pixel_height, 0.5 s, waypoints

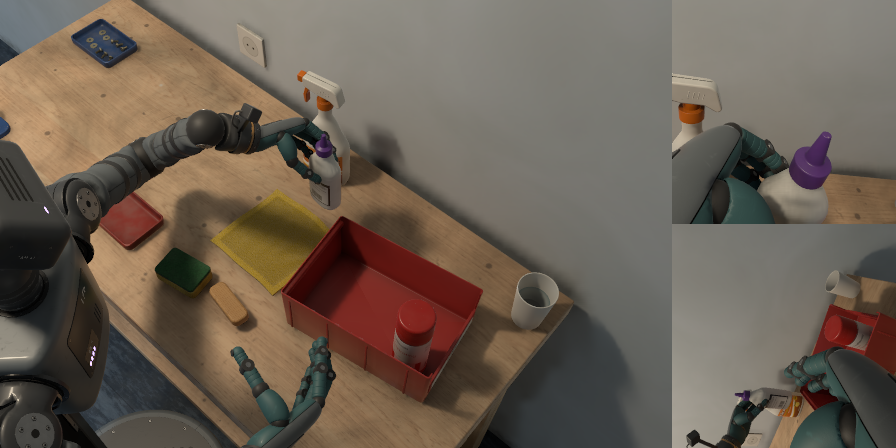R -73 864 406, -26 -14 96, 87 40 29, 96, tips 15 -12 123, 21 106 124, 4 106 125, -13 107 122, -28 104 102. L -24 986 821, 68 63 -37, -49 1 -87, 37, tips 15 -17 124, 20 -67 126, 4 -71 125, -13 -71 122, -27 -66 109. Camera 1227, 0 82 58, 100 0 0

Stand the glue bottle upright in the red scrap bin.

R281351362500500500500 L394218242499482500485t502473494i500516495m500506498r500504499l500500500
